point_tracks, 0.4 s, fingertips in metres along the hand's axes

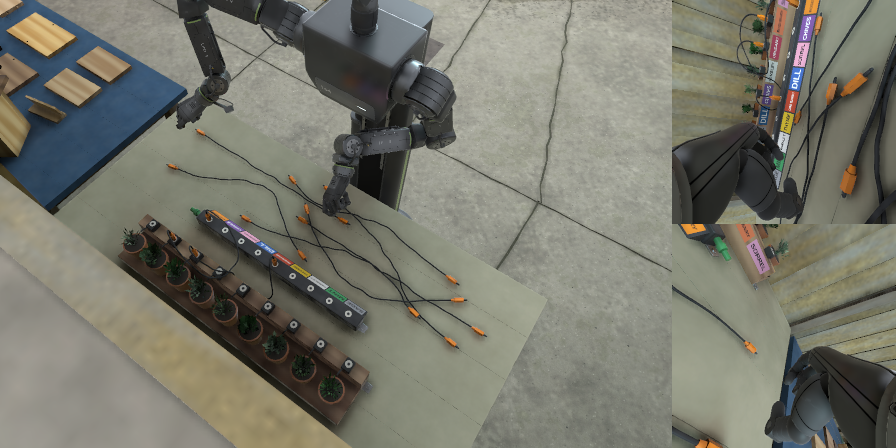R -492 -330 1592, -41 28 87, -67 55 -50, 14, tips 14 21 90, 14 58 92, 5 37 62, -8 34 56, -18 33 50. L 12 -34 1439, 32 81 48, 75 -53 40, 15, tips 14 -20 90, 14 -59 91, 5 -36 62, -8 -34 55, -18 -33 50. Base. Camera 1314, 0 -50 -87
0: (192.1, 105.8, 1.488)
1: (190.9, 121.3, 1.600)
2: (182.3, 125.9, 1.583)
3 thumb: (0.014, 0.021, 0.090)
4 index: (0.014, 0.058, 0.092)
5 middle: (0.005, 0.037, 0.062)
6 ring: (-0.008, 0.034, 0.056)
7 little: (-0.018, 0.033, 0.050)
10: (325.6, 177.4, 1.381)
11: (343.2, 208.8, 1.446)
12: (334.6, 214.8, 1.432)
13 thumb: (0.014, -0.020, 0.090)
14 index: (0.014, -0.059, 0.091)
15 middle: (0.005, -0.036, 0.062)
16 ring: (-0.008, -0.034, 0.055)
17 little: (-0.018, -0.033, 0.050)
base: (0.000, 0.000, 0.000)

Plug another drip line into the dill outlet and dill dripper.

0: (206.1, 114.7, 1.563)
1: (200.5, 121.2, 1.674)
2: (193.2, 127.2, 1.660)
3 thumb: (0.015, 0.021, 0.090)
6 ring: (-0.008, 0.034, 0.055)
10: (328.4, 182.4, 1.435)
11: (348.1, 212.8, 1.490)
12: (339.2, 218.7, 1.480)
13 thumb: (0.015, -0.020, 0.090)
14 index: (0.015, -0.058, 0.091)
15 middle: (0.005, -0.037, 0.062)
17 little: (-0.018, -0.033, 0.049)
